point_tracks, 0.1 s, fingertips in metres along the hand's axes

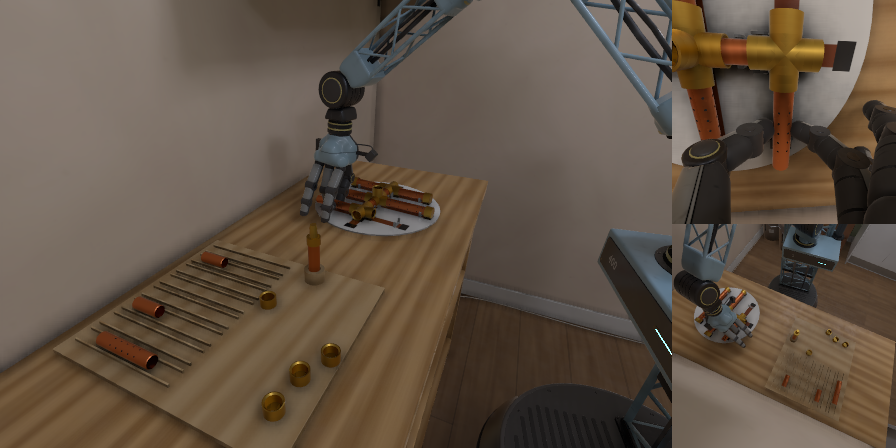R -1 -65 983, -5 89 46, -53 37 -77, 16, tips 0 -23 176, 30 95 176, 0 17 178, -30 98 175. Base. Camera 437, 1 -88 -47
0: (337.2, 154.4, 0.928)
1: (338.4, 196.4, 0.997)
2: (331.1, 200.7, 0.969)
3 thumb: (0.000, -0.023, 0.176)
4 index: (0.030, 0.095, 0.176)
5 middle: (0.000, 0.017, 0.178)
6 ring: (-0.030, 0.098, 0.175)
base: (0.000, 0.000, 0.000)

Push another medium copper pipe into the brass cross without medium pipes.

0: (340.5, 155.0, 0.924)
1: (340.3, 198.1, 0.987)
2: (336.1, 200.6, 0.971)
3 thumb: (0.000, -0.014, 0.173)
5 middle: (0.000, 0.003, 0.173)
6 ring: (-0.030, 0.097, 0.176)
